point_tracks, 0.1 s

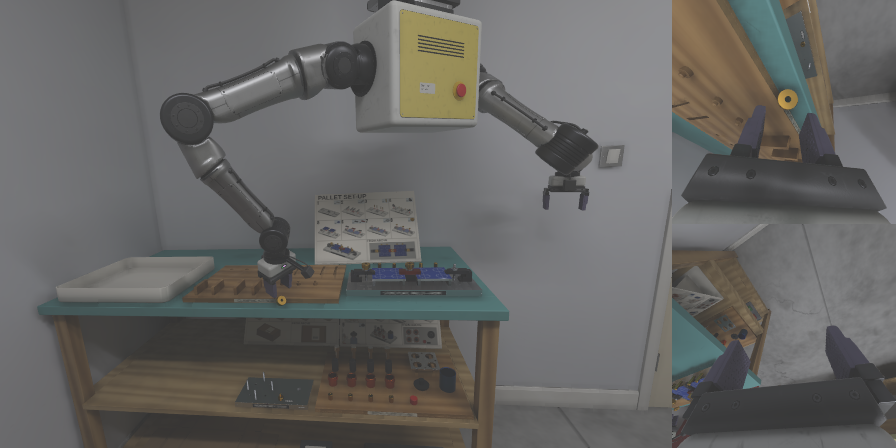R 789 -63 1094, 4 98 20, 93 4 -37, 94. L -163 178 899, -4 86 50, -64 36 -68, 44. Base. Camera 1228, -4 -98 -20
0: (566.6, 169.9, 1.070)
1: (543.5, 204.6, 1.115)
2: (582.8, 205.3, 1.073)
10: (275.4, 250.9, 0.839)
11: (268.9, 291.2, 0.877)
12: (286.1, 280.0, 0.921)
base: (0.000, 0.000, 0.000)

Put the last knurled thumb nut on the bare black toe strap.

0: (566.6, 169.9, 1.070)
1: (543.4, 204.6, 1.116)
2: (582.8, 205.3, 1.073)
10: (275.9, 255.1, 0.841)
11: (269.3, 295.2, 0.879)
12: (286.4, 283.9, 0.923)
